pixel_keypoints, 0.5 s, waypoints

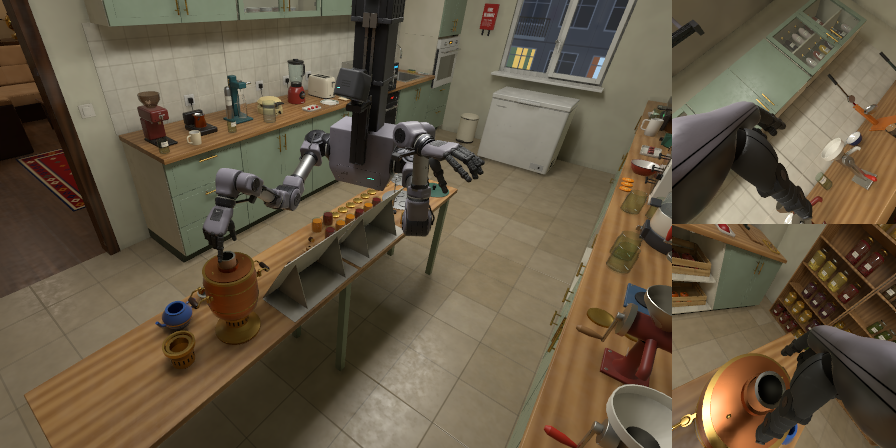R -361 79 1182, -4 82 57, -26 54 -80, 70, tips 15 -13 123, 25 100 126, 5 44 74, -11 40 66, -27 38 59. L 323 -109 966, 47 88 -4, -29 20 94, 96, tips 15 12 123, 26 -105 124, 5 -106 125, -16 -106 122, -40 -102 103. Base. Camera 1117, 4 -83 -55

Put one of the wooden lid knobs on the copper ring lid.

R373472546382515524373528538t500520502i499487500m500500500r500500500l500500500 L598380500 B500500500
